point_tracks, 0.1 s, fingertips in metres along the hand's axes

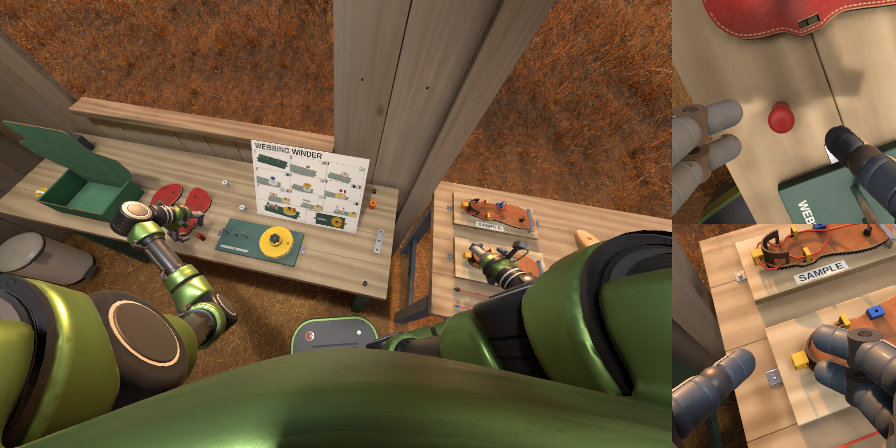R 460 78 687, 36 -29 89, 88 42 -22, 34, tips 0 -26 145, 12 25 146, -12 25 146. L -529 21 844, -13 36 92, 64 -68 36, 49, tips 0 33 145, 12 -32 147, -12 -33 146. Base. Head -4 62. Camera 1636, 0 -47 -88
0: (498.9, 267.4, 0.581)
1: (478.9, 245.0, 0.693)
2: (497.5, 253.0, 0.681)
3 thumb: (0.000, -0.026, 0.145)
4 index: (0.012, 0.025, 0.146)
5 middle: (-0.012, 0.025, 0.146)
10: (174.7, 215.9, 0.733)
11: (199.4, 222.3, 0.856)
12: (183.2, 235.2, 0.831)
13 thumb: (0.000, 0.033, 0.145)
14 index: (0.012, -0.032, 0.147)
15 middle: (-0.012, -0.033, 0.146)
base: (0.000, 0.000, 0.000)
head: (-0.065, 1.081)

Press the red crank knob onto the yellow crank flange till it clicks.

0: (498.9, 267.3, 0.581)
1: (478.9, 244.9, 0.694)
2: (497.4, 252.9, 0.681)
3 thumb: (0.000, -0.026, 0.146)
5 middle: (-0.012, 0.026, 0.146)
10: (176.4, 216.7, 0.749)
11: (200.9, 225.2, 0.869)
12: (187.1, 236.2, 0.847)
13 thumb: (0.000, 0.029, 0.145)
14 index: (0.012, -0.027, 0.147)
15 middle: (-0.012, -0.028, 0.146)
